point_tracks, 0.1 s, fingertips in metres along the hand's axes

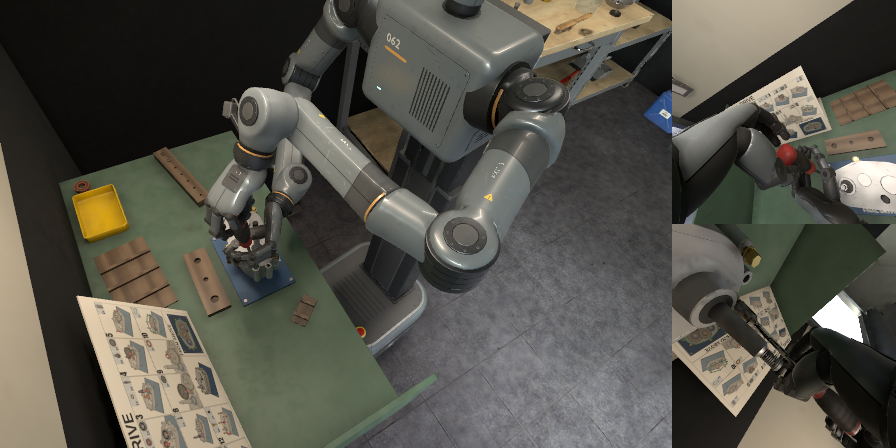R -219 63 849, -86 36 -36, 47 82 -33, 3, tips 17 37 124, 24 56 125, 6 57 124, -13 57 121. L -188 -13 757, -2 50 87, 61 -68 40, 42, tips 17 -18 123, 26 -77 125, 6 -77 124, -13 -40 65. Base. Camera 1807, 10 -57 -82
0: (283.0, 232.2, 0.891)
1: (229.1, 248.4, 0.852)
2: (233.3, 257.5, 0.845)
3 thumb: (0.017, 0.037, 0.124)
4 index: (0.024, 0.056, 0.125)
5 middle: (0.006, 0.057, 0.124)
6 ring: (-0.013, 0.057, 0.121)
10: (220.3, 178.1, 0.653)
11: (246.4, 205.1, 0.769)
12: (223.2, 227.4, 0.744)
13 thumb: (0.017, -0.018, 0.123)
14 index: (0.026, -0.077, 0.125)
15 middle: (0.006, -0.077, 0.124)
16 ring: (-0.013, -0.040, 0.065)
base: (0.000, 0.000, 0.000)

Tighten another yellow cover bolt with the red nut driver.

0: (283.2, 232.3, 0.891)
1: (229.2, 248.5, 0.852)
2: (233.4, 257.6, 0.845)
6 ring: (-0.014, 0.057, 0.121)
10: (221.3, 180.3, 0.657)
11: (246.6, 207.2, 0.773)
12: (224.5, 228.5, 0.749)
13 thumb: (0.017, -0.020, 0.123)
14 index: (0.026, -0.075, 0.125)
15 middle: (0.006, -0.076, 0.124)
16 ring: (-0.013, -0.040, 0.066)
